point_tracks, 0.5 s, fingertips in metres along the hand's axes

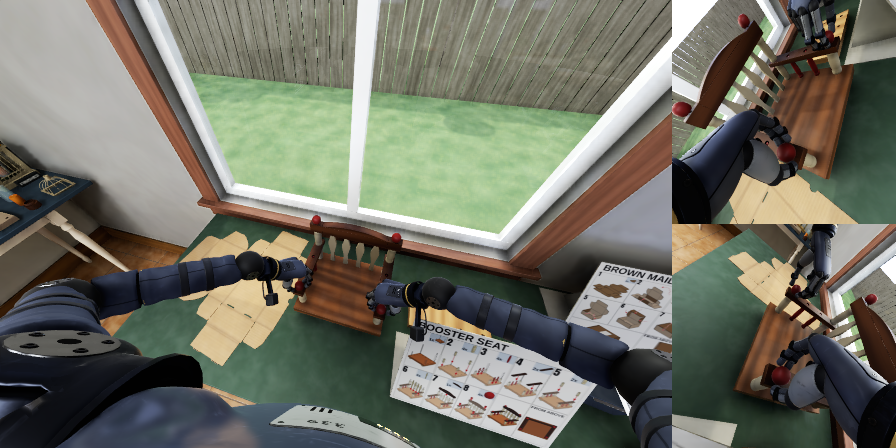R 140 261 700, 1 65 76, -89 -34 30, 31, tips 15 24 124, 24 70 125, 7 70 125, -10 40 65, -22 40 58. L -121 203 749, 0 66 76, -87 38 -33, 30, tips 15 -24 124, 24 -69 125, 6 -69 125, -10 -42 60, -22 -42 54. Base. Head 14 49. Camera 877, 0 -65 -76
0: (387.2, 291.9, 0.608)
1: (388.8, 311.9, 0.692)
2: (372.8, 304.4, 0.708)
3 thumb: (0.015, 0.024, 0.124)
4 index: (0.024, 0.070, 0.125)
5 middle: (0.007, 0.070, 0.125)
6 ring: (-0.010, 0.040, 0.065)
7 little: (-0.022, 0.040, 0.058)
10: (293.0, 266.0, 0.658)
11: (291.0, 288.4, 0.741)
12: (305.1, 281.3, 0.757)
13 thumb: (0.015, -0.024, 0.124)
14 index: (0.024, -0.069, 0.125)
15 middle: (0.006, -0.069, 0.125)
16 ring: (-0.010, -0.042, 0.060)
17 little: (-0.022, -0.042, 0.054)
base: (0.000, 0.000, 0.000)
head: (0.251, 0.861)

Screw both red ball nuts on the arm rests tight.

0: (387.4, 291.4, 0.608)
1: (388.0, 304.7, 0.706)
2: (373.1, 310.8, 0.694)
6 ring: (-0.010, 0.040, 0.066)
7 little: (-0.021, 0.039, 0.060)
10: (293.1, 265.6, 0.659)
11: (295.8, 291.4, 0.734)
12: (300.8, 277.3, 0.766)
14 index: (0.024, -0.070, 0.125)
15 middle: (0.006, -0.070, 0.126)
16 ring: (-0.010, -0.040, 0.065)
17 little: (-0.021, -0.040, 0.058)
head: (0.253, 0.861)
